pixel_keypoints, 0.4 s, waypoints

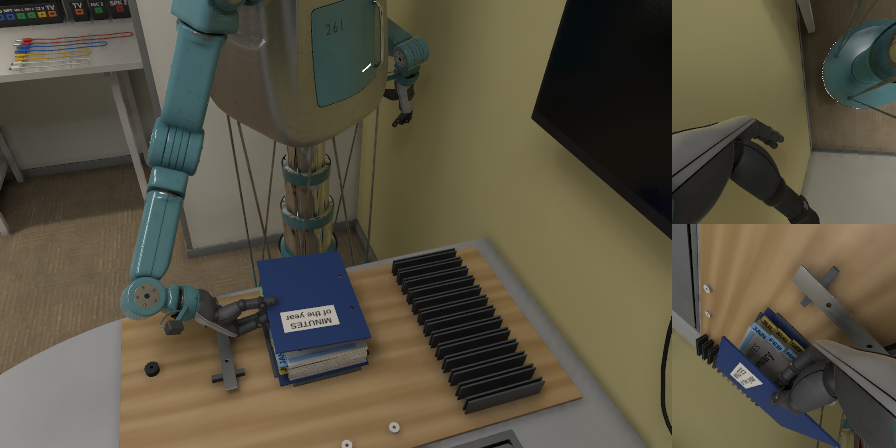R -119 150 935, 95 -31 8, 18 71 68, 0, tips 14 39 125, 21 53 125, 3 53 126. L 138 -332 1455, -54 3 84, -64 -67 -38, 96, tips 15 12 123, 21 -106 124, 4 -106 125. Base. Camera 1592, 2 -75 -66

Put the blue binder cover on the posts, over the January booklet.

R372653499434619506436629505t501518493i499492496m501495497 L575310500 B500500500
